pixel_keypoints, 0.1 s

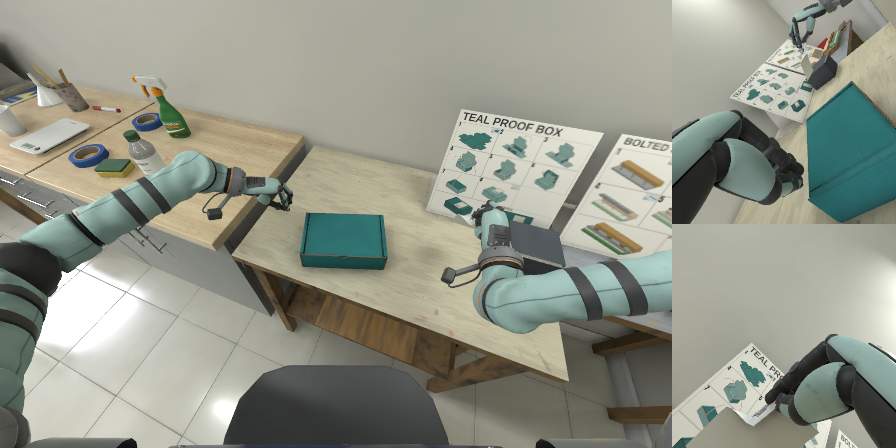R 300 -19 518, 19 -27 94, 13 -94 -30, 0, tips 9 38 102, 16 37 103, 3 45 105. L -124 -43 605, 38 51 77, -90 40 18, 0, tips 12 -33 104, 18 -40 105, 4 -41 104. Base. Head 0 48. Camera 591, 0 -62 -78

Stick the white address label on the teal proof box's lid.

R635506511613488510615474510t511509497i500494497m500494497 L419425500t500497499i500499500m500501500 B500500500 E501500
